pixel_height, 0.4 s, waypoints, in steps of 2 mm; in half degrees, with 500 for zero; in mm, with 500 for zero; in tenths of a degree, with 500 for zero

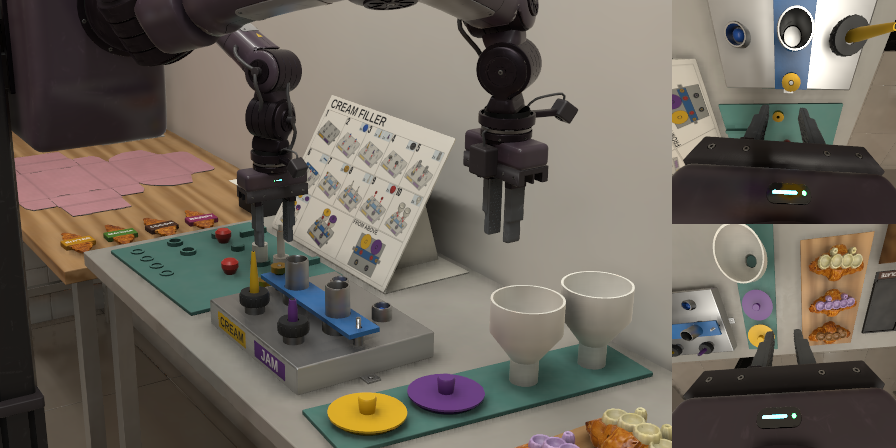R 209 468 1321, 0 100 0, 51 0 -86, 28. L -109 635 1759, 0 100 1, -89 1 -46, 42. Base. Camera 1613, 0 33 94, 100 1 0

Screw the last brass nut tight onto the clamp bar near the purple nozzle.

R501227572 L270229491500433500500 B500500500
